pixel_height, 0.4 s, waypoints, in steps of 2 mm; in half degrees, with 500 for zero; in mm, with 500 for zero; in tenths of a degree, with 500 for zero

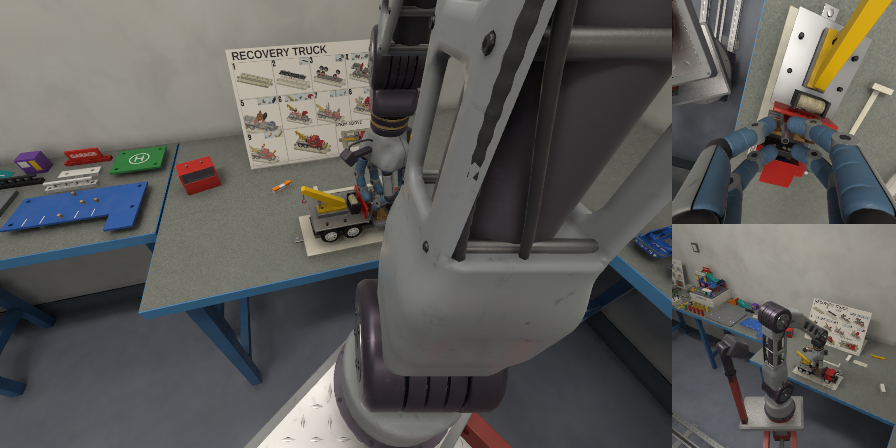R 85 369 420, 0 100 2, -57 -1 82, 11, tips 18 -15 146, 18 11 145, -18 16 147, -18 -16 147. Base. Camera 1271, 0 73 68, 100 0 0

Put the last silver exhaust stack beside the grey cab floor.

R377186463500500500518t500500500i500518505m500500500r500500500 B500500500
